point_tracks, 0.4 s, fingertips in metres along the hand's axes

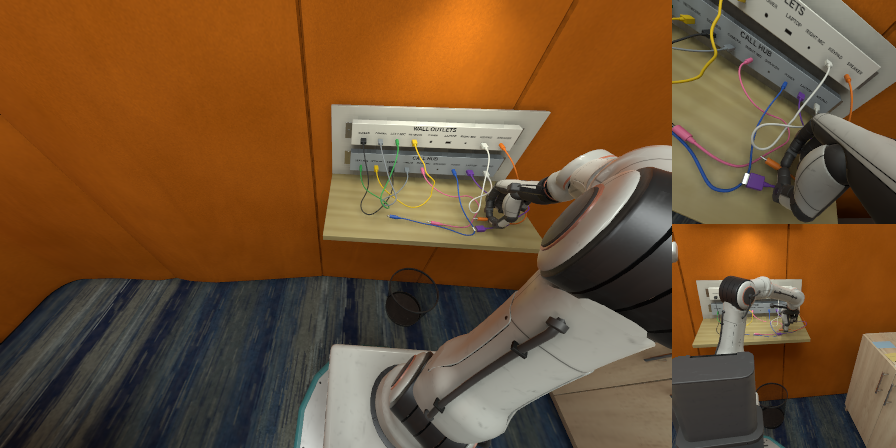R 494 -10 719, -4 70 71, 15 -70 70, 0, tips 25 57 154, 26 77 155, 9 63 92, -14 60 82, -30 58 74. Base. Camera 1419, 0 -67 -74
0: (511.4, 190.0, 0.633)
1: (489.9, 222.2, 0.712)
2: (487.8, 217.9, 0.726)
3 thumb: (0.025, 0.057, 0.154)
4 index: (0.026, 0.077, 0.155)
5 middle: (0.009, 0.063, 0.092)
6 ring: (-0.014, 0.060, 0.082)
7 little: (-0.030, 0.058, 0.074)
base: (0.000, 0.000, 0.000)

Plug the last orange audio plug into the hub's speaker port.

0: (514.3, 191.6, 0.626)
1: (491.3, 223.6, 0.706)
2: (490.1, 219.3, 0.719)
3 thumb: (0.025, 0.059, 0.153)
4 index: (0.027, 0.076, 0.155)
5 middle: (0.009, 0.063, 0.091)
6 ring: (-0.014, 0.060, 0.081)
